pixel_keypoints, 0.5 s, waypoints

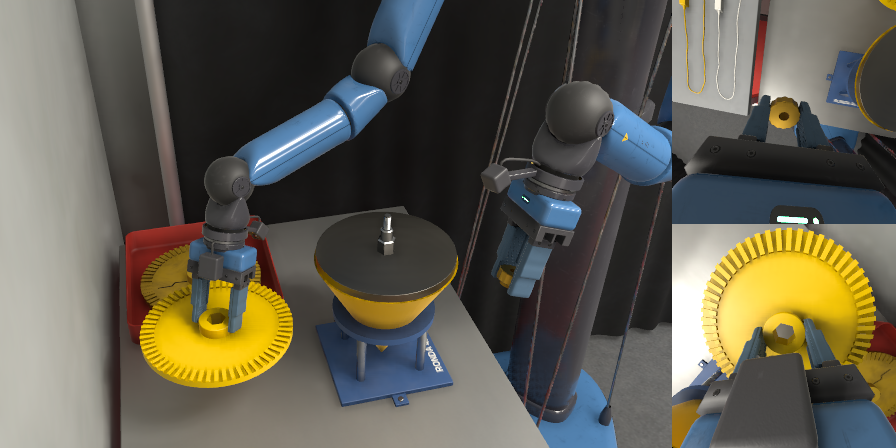R -189 149 1157, -13 96 26, -93 -21 32, 54. L 227 70 936, -27 90 36, -24 -42 88, 37. Base. Camera 941, 0 -83 -56

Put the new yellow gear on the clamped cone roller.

R399435444408558445372542446 L709451500667564496683591505 B500500500
